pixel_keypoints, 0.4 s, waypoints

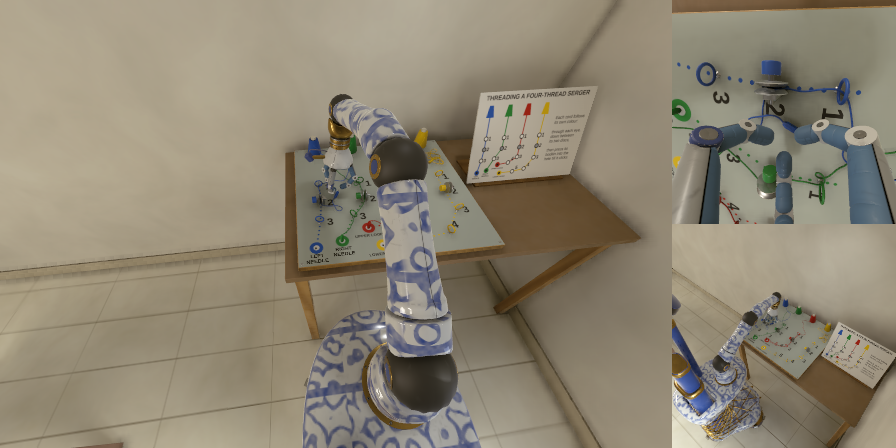R -1 -119 815, -7 75 66, 34 -60 72, 26, tips 0 -21 132, 18 11 133, -18 11 133. Base. Head -6 51. Camera 1386, 0 -62 -78

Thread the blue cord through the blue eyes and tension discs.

R502394501498448508500439499t500504501i495497500m505497500 B500500500 E501500
